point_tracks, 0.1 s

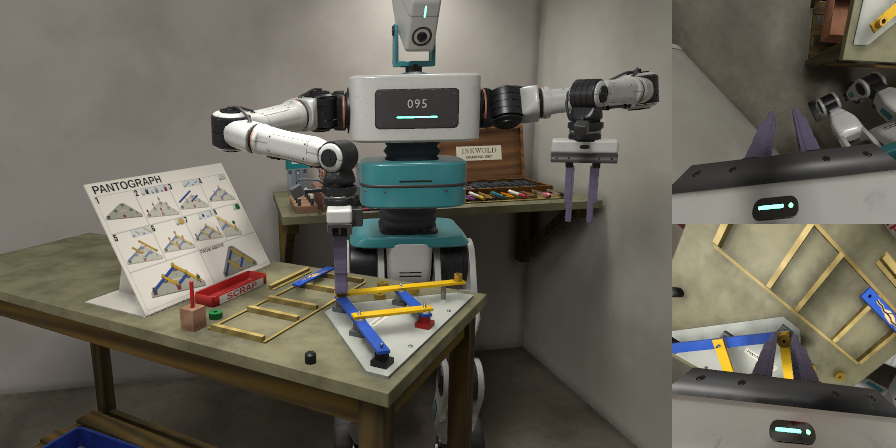R 11 122 1179, 2 98 21, 2 -21 98, 24. L 527 -17 1269, 2 98 22, -94 -6 33, 31. Base. Camera 435, -2 -98 -22
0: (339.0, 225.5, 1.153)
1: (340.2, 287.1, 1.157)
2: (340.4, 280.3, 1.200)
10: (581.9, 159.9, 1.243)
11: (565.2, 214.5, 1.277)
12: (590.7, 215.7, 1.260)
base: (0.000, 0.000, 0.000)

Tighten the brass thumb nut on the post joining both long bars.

0: (339.1, 225.5, 1.154)
1: (340.3, 287.9, 1.152)
2: (340.5, 279.5, 1.205)
10: (581.9, 159.9, 1.243)
11: (565.2, 214.5, 1.277)
12: (590.6, 215.7, 1.260)
